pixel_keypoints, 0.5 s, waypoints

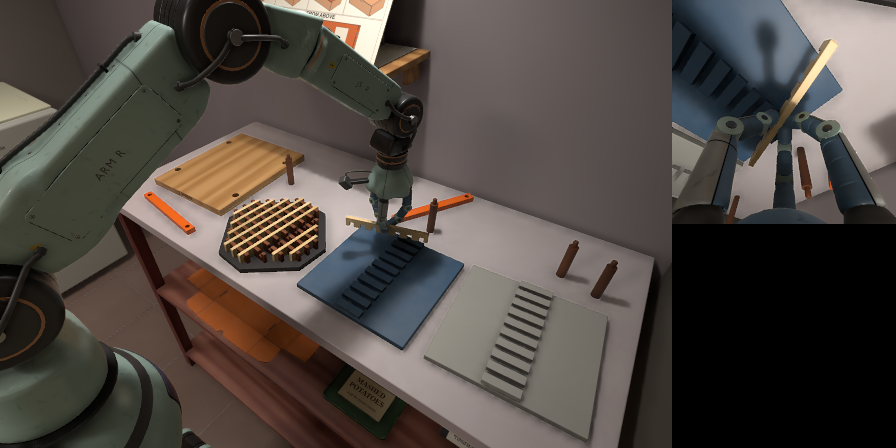R 109 -2 846, 2 77 63, 36 -60 72, 4, tips 0 -14 146, 6 5 146, -6 5 145. Camera 1455, -3 -78 -63

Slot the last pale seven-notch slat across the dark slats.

R496423511498498512497490508t500511495i489493493m509494494
